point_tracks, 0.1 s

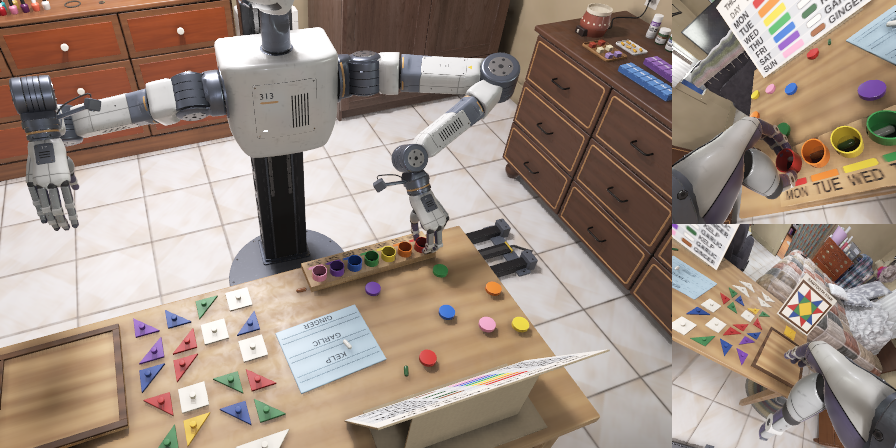R -541 -42 1088, -1 71 71, 27 68 -68, 96, tips 15 -12 123, 21 106 124, 4 106 125, -13 107 122, -28 104 102. L 219 48 1347, -1 71 71, -53 -60 60, 28, tips 15 -25 124, 23 -68 125, 6 -68 125, -10 -42 56, -22 -42 51. Base. Camera 1025, 1 -71 -71
0: (50.5, 156.0, 1.003)
1: (73.8, 184.5, 1.127)
2: (70.0, 221.7, 1.048)
3: (0.015, -0.012, 0.123)
4: (0.021, 0.106, 0.124)
5: (0.004, 0.106, 0.125)
6: (-0.013, 0.107, 0.122)
7: (-0.028, 0.104, 0.102)
10: (427.3, 207.4, 1.262)
11: (415.2, 236.0, 1.361)
12: (427.2, 247.8, 1.332)
13: (0.015, -0.025, 0.124)
14: (0.023, -0.068, 0.125)
15: (0.006, -0.068, 0.125)
16: (-0.010, -0.042, 0.056)
17: (-0.022, -0.042, 0.051)
base: (0.000, 0.000, 0.000)

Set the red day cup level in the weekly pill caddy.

0: (50.6, 156.1, 1.003)
1: (73.9, 184.6, 1.127)
2: (70.1, 221.8, 1.048)
10: (427.4, 207.9, 1.263)
11: (416.8, 237.9, 1.358)
12: (425.4, 246.4, 1.338)
13: (0.015, -0.027, 0.123)
14: (0.023, -0.067, 0.125)
15: (0.006, -0.067, 0.125)
16: (-0.011, -0.042, 0.056)
17: (-0.021, -0.041, 0.051)
